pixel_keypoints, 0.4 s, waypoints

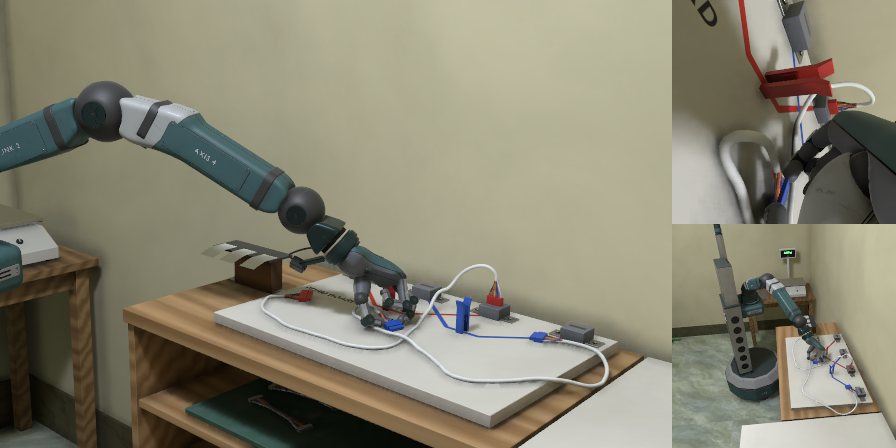R 91 164 1374, 24 92 -31, 90 -9 43, 13, tips 17 27 107, 17 66 109, 7 44 64. Base. Camera 505, 2 -97 -24

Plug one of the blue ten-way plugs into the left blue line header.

R546544492545655502567652501t500496500i500505499m500500507 B500500500
